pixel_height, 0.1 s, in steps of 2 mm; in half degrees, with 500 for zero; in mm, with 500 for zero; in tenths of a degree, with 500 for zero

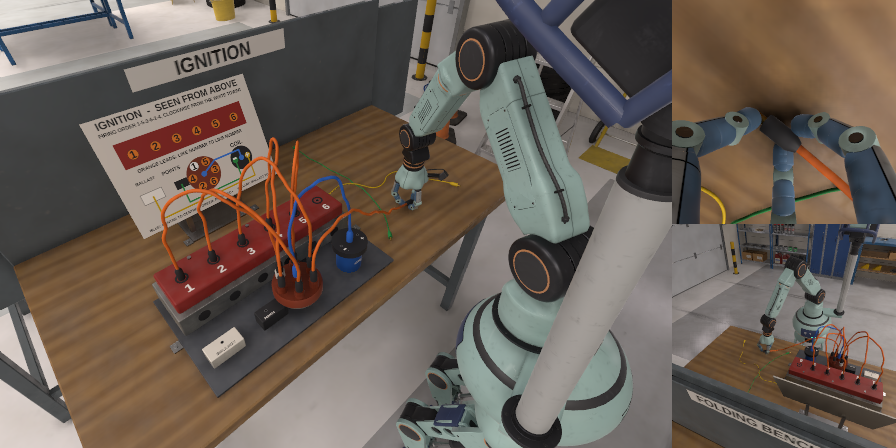R 232 763 892, 6 100 8, -60 10 -79, 25, tips 0 -30 147, 14 7 147, -14 7 147. Base. Camera 1621, 0 69 72, 100 -1 0

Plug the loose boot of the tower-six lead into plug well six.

R407201430513500490484t500501500i496498498m504498498 B500500500
